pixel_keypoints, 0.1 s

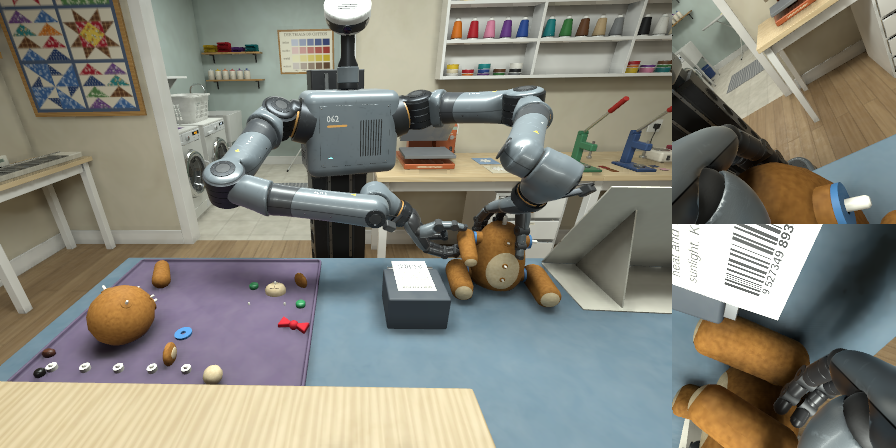R 291 35 769, 96 2 -27, 17 75 64, 51, tips 17 13 123, 27 80 125, 6 80 125, -13 40 65. L 390 40 757, 5 90 44, 21 42 -88, 95, tips 14 9 123, 28 -100 125, 6 -104 124, -17 -98 122. Base. Camera 469, -2 -91 -42

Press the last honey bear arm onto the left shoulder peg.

R565519503617505504614537504t500500500i500500500m500500500r500500501 L674458507679546516651515498t504442498i498532501m500519500r500506501 B500500500
